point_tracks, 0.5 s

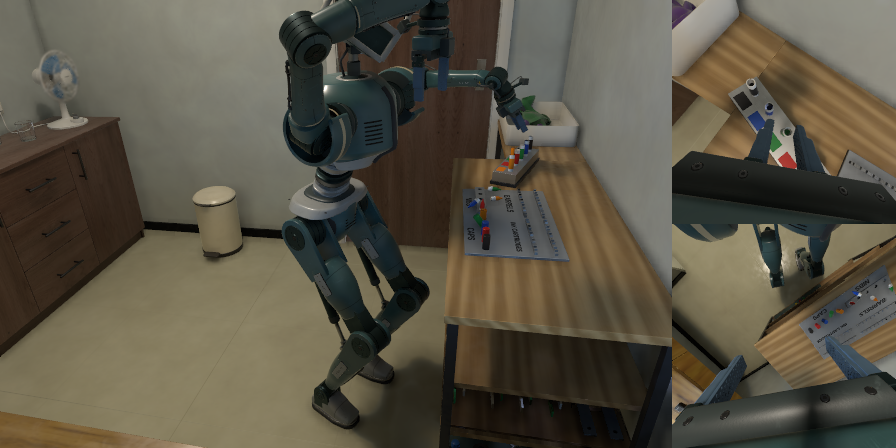R 216 -304 1116, 5 89 45, 58 -40 71, 110. L 659 -345 1743, 57 70 43, 13 45 -89, 28. Base. Camera 1486, -5 -89 -45
0: (432.1, 33.0, 1.061)
1: (416.9, 95.2, 1.070)
2: (442.2, 83.7, 1.162)
10: (506.3, 98.7, 1.691)
11: (523.6, 127.9, 1.722)
12: (517.3, 124.2, 1.764)
base: (0.000, 0.000, 0.000)

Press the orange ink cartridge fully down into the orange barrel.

0: (432.2, 33.2, 1.061)
1: (416.9, 95.4, 1.070)
2: (442.3, 83.8, 1.162)
10: (516.7, 93.9, 1.608)
11: (522.8, 128.7, 1.659)
12: (509.8, 126.3, 1.691)
